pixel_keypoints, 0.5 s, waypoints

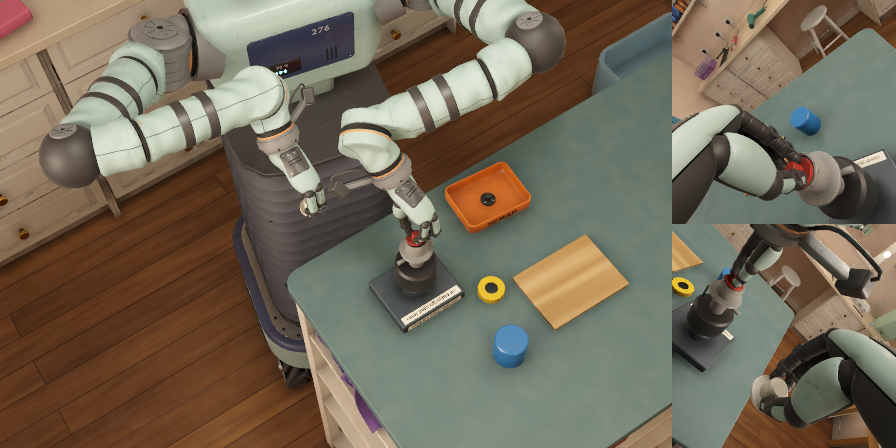R -42 -36 1599, 7 53 85, 49 72 -49, 13, tips 13 26 104, 19 53 105, 4 51 105. L 126 16 1590, 7 52 85, -79 -49 37, 5, tips 13 -28 105, 18 -46 106, 3 -46 105. Camera 1565, -7 -52 -85

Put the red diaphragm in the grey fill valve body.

R465401500470459498476472502t501512496i499492498m500496498 L578452498573509497583518499t501494498i499507497m500501500
